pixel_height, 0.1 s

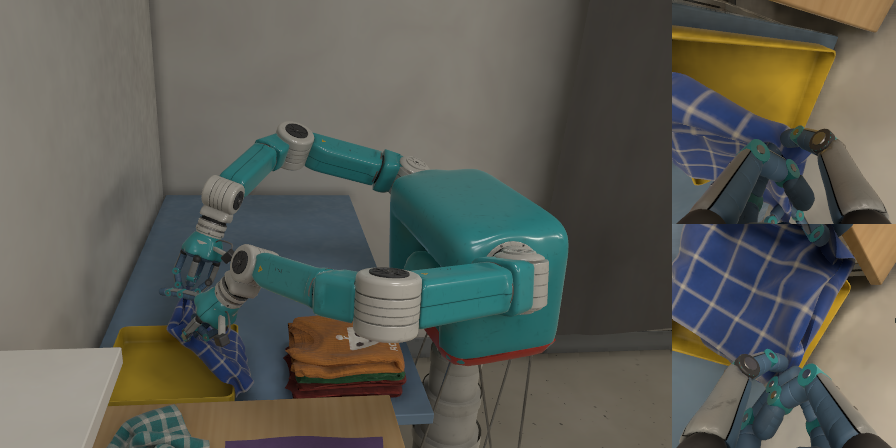R -282 614 1086, -31 89 -34, -95 -30 10, 0, tips 0 -4 120, -17 0 77, 0 9 123, 12 0 97. L -250 638 959, -61 78 14, -43 -18 -88, 1, tips 0 5 121, -17 0 79, 0 -9 123, -98 0 106. Base. Camera 786, 2 38 92, 100 -4 0

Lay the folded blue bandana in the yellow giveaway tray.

R183294164501500503499t500506496i500500503m500491495r506500490 L186338141499499500499t500495497i500500500m500508496 B500500500
